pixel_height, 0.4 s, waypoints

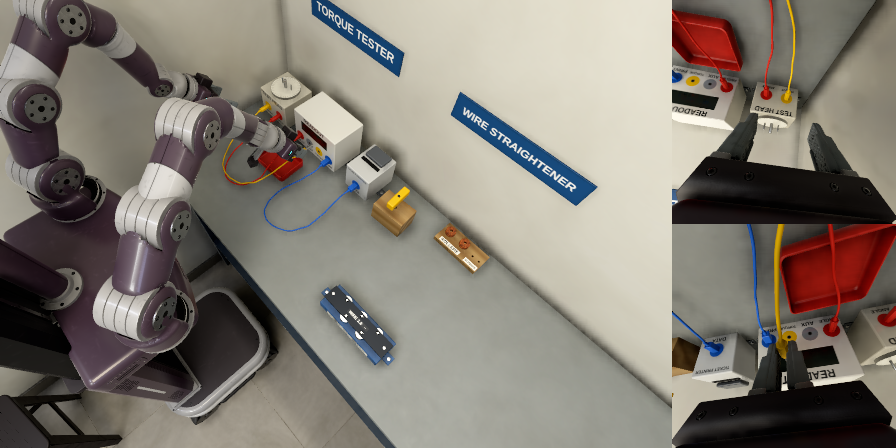R -84 880 714, 44 81 39, -66 0 75, 14. L -311 820 859, 52 71 48, -68 0 73, 71. Base. Camera 996, 2 88 47, 100 -3 0

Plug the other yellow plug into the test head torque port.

R301158065500499500486 L224098175500500500500 B500500500
